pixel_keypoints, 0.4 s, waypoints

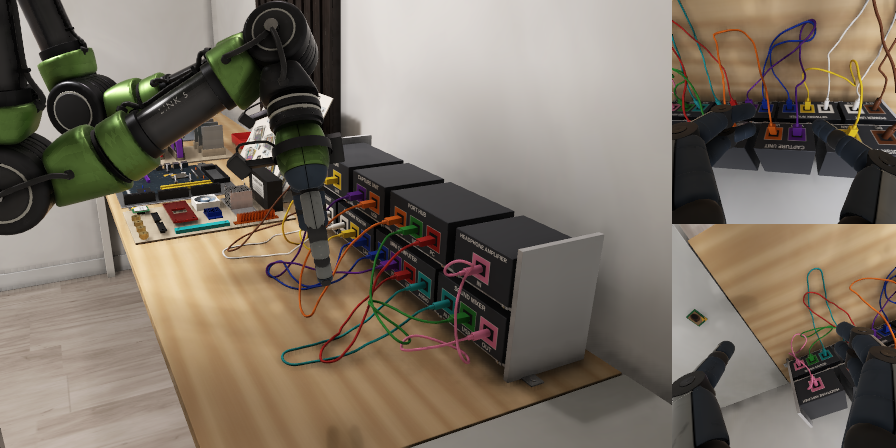R -22 23 740, 14 87 48, -13 -47 87, 112, tips 0 -65 145, 12 64 146, -12 65 147. L -57 -107 1115, 30 89 36, -27 -28 92, 58, tips 0 38 137, 12 -37 138, -12 -37 139. Base. Camera 1305, 0 -93 -36

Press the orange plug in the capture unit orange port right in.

R446386474469572472460486481t500500500i500500500m500501500 L411310507433396508440409504t500500500i500500500m500500500 B500500500
